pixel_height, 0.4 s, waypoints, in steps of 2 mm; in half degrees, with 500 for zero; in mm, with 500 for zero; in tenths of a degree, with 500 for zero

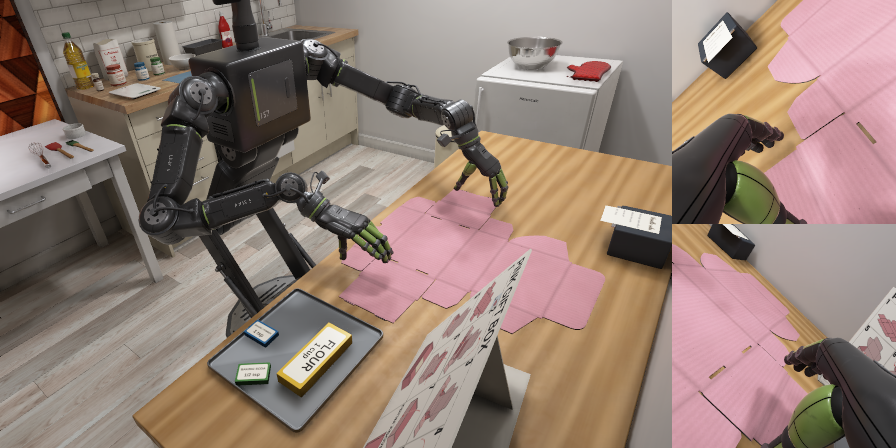R 22 616 805, 29 95 -14, 87 -32 -39, 96, tips 15 -12 123, 21 106 124, 4 106 125, -13 107 122, -28 104 102. L 343 628 1061, -8 99 7, -78 -10 62, 96, tips 15 12 123, 21 -106 124, 4 -106 125, -13 -107 122, -28 -104 102. Base. Camera 1519, -4 55 83, 100 7 0

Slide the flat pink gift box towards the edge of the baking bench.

R365263437500500500500t500500500i500500500m500500500r500500500l500500500 L475203430500500500500t500500500i500500500m500500500r500500500l500500500 B500500500
